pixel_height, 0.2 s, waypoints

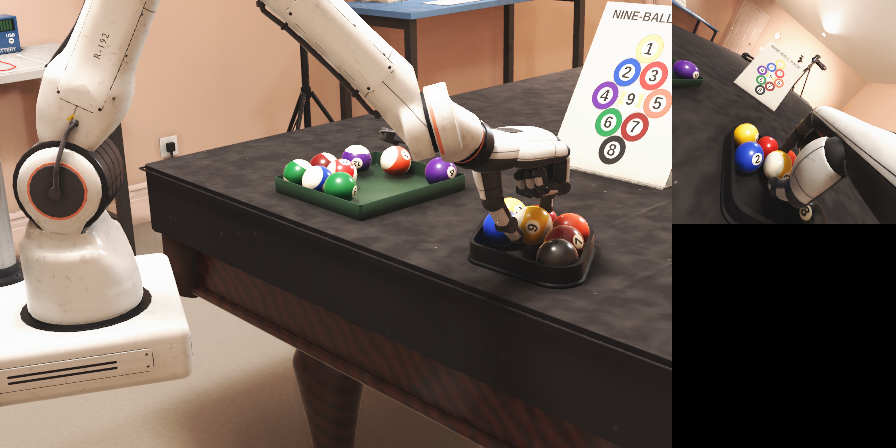R 260 473 1404, 30 92 26, 71 -39 58, 30, tips 21 32 177, 22 102 178, 9 64 89, -14 61 80, -31 59 72. Camera 534, -1 32 95, 100 5 0

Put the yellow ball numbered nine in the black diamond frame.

R529225046500500500485t502525494i503477495m500500500r500500500l501500501
